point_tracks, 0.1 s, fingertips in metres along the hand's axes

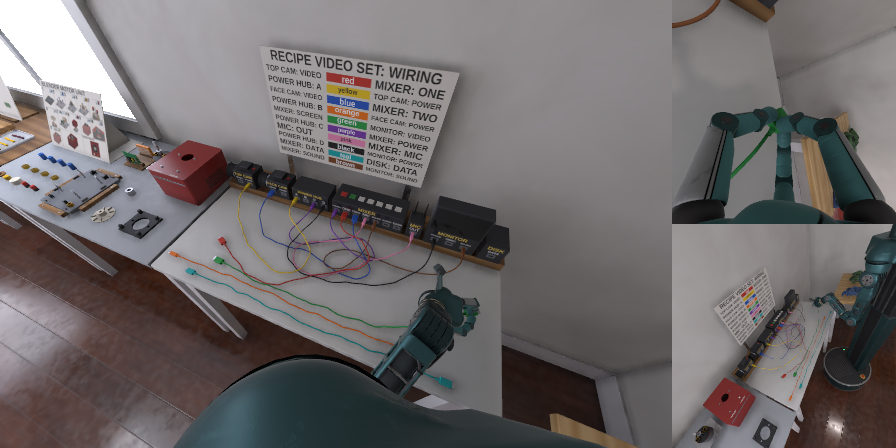R 343 221 640, 85 20 49, 41 34 -85, 8, tips 0 -18 151, -1 -1 145, -15 9 151. Base. Head -18 50. Camera 734, 0 -65 -76
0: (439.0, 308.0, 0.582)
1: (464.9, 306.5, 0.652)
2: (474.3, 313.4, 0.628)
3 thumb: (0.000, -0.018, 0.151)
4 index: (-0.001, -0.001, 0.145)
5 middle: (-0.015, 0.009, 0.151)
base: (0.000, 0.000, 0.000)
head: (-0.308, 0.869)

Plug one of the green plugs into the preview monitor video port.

0: (439.7, 299.8, 0.591)
1: (462.3, 294.3, 0.668)
2: (469.5, 298.2, 0.652)
3 thumb: (0.000, -0.004, 0.145)
4 index: (-0.004, -0.003, 0.143)
5 middle: (0.002, -0.004, 0.140)
